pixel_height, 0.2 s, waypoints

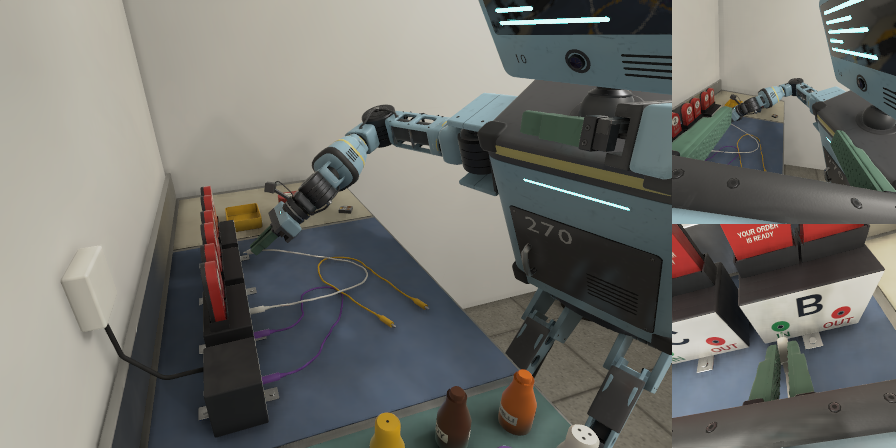R -219 482 869, -76 61 -21, -28 -1 96, 10. L 236 90 389, -28 7 96, 96 4 28, 110. Base. Camera 527, -2 44 90, 100 5 0

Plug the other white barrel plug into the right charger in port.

R250247046500500500490 L587118437 B500500500
